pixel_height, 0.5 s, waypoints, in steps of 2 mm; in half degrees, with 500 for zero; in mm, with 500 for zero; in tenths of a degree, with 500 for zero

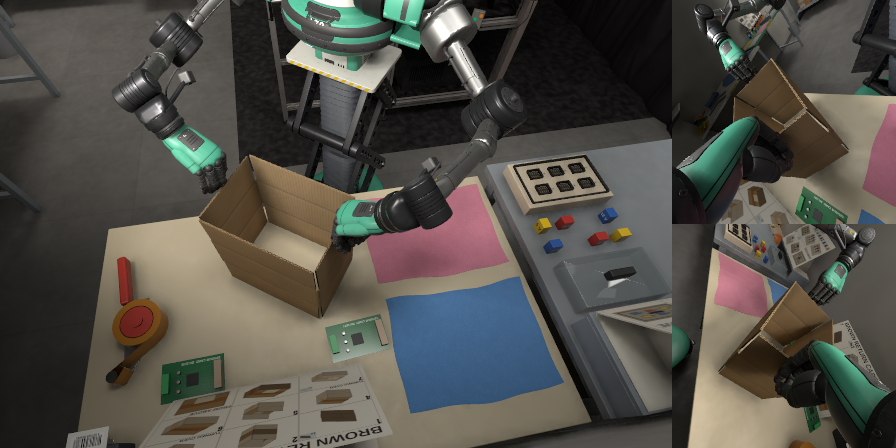R -258 648 496, -4 100 -7, 90 0 -45, 0, tips 15 42 123, 22 52 126, 3 49 125, -13 51 122, -27 53 109. L 41 648 353, -3 100 -7, 90 0 -44, 0, tips 15 -43 124, 21 -53 125, 4 -49 125, -13 -51 121, -27 -53 109. Base. Camera 1711, 0 86 51, 100 0 0

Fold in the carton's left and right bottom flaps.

R217179532t500503499i500497499m500500500r500500500l500500500 L352236531500500500500t500498499i500502499m501500500r500500500l500500500 B500500500
